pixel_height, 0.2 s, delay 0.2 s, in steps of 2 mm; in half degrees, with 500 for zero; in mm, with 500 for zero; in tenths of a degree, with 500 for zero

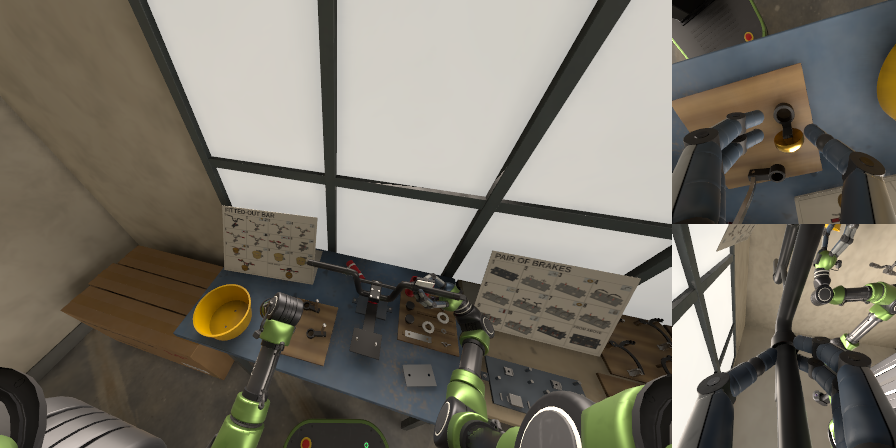R 267 639 373, -92 -38 7, -22 36 -91, 13, tips 0 -13 142, 12 19 146, -12 15 146. L -193 796 312, 0 100 0, -82 0 57, 44, tips 0 31 146, 12 -30 147, -12 -30 147. Base. Camera 1652, 0 69 72, 100 0 0

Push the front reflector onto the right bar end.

R419287506500499500505t500497500i500503500m500503500 L280326428500500500499i500501500m500500500 B500500500
